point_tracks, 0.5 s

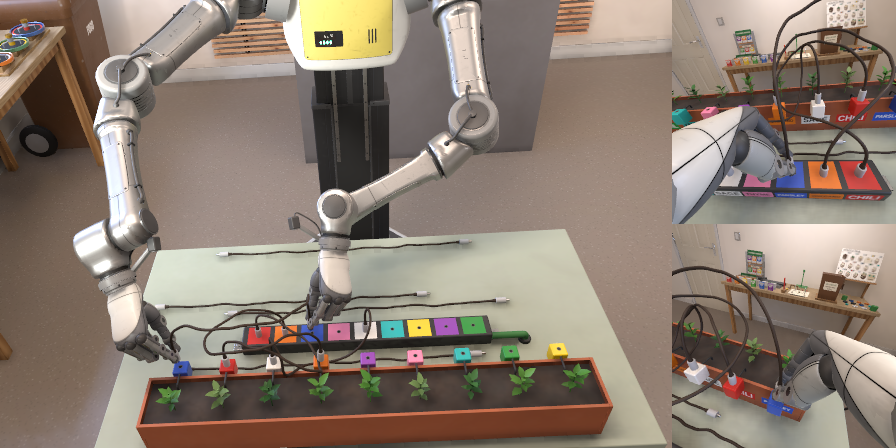R -299 235 1061, 51 67 55, 1 63 -78, 0, tips 16 38 135, 17 60 137, 7 49 68, -12 47 60. L -48 195 1192, -37 81 45, -35 -57 74, 0, tips 16 -39 136, 21 -62 137, 7 -49 67, -11 -47 60. Base. Camera 995, -6 -76 -65
0: (124.6, 313.4, 0.995)
1: (172.1, 347.2, 1.069)
2: (169.7, 356.1, 1.053)
3: (0.016, 0.038, 0.135)
4: (0.017, 0.060, 0.137)
5: (0.007, 0.049, 0.068)
6: (-0.012, 0.047, 0.060)
10: (333.0, 272.8, 1.138)
11: (310.0, 314.6, 1.200)
12: (313.1, 321.4, 1.185)
13: (0.016, -0.039, 0.136)
14: (0.021, -0.062, 0.137)
15: (0.007, -0.049, 0.067)
16: (-0.011, -0.047, 0.060)
base: (0.000, 0.000, 0.000)

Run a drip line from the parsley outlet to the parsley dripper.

0: (124.6, 313.3, 0.995)
1: (172.1, 347.1, 1.069)
2: (169.8, 355.9, 1.053)
3: (0.021, 0.073, 0.120)
4: (0.024, 0.025, 0.120)
5: (0.007, 0.048, 0.067)
10: (333.0, 272.7, 1.138)
11: (310.0, 314.5, 1.200)
12: (313.1, 321.3, 1.185)
13: (0.022, -0.059, 0.130)
14: (0.021, -0.041, 0.130)
